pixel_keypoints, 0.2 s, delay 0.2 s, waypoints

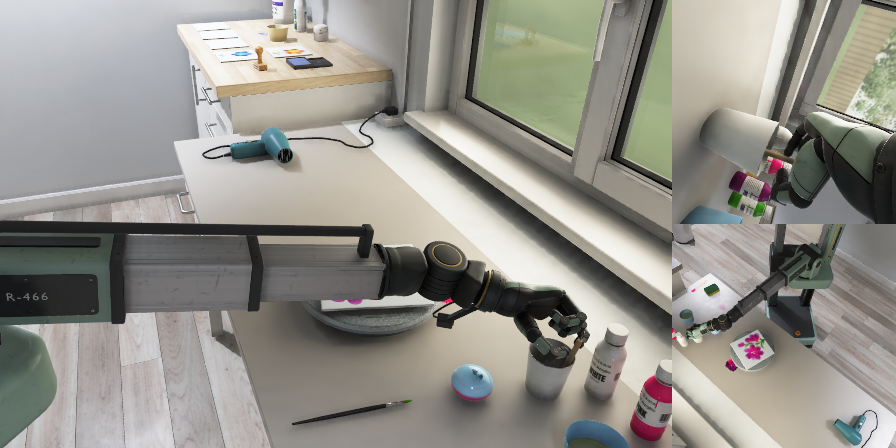R 355 188 829, 53 67 -52, 83 -28 49, 11, tips 17 28 107, 18 63 108, 6 44 68, -10 41 60. Camera 677, 0 -87 -50

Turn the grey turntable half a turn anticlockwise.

R670568510716662507734646513t499492500i499510500m500499505r500499505
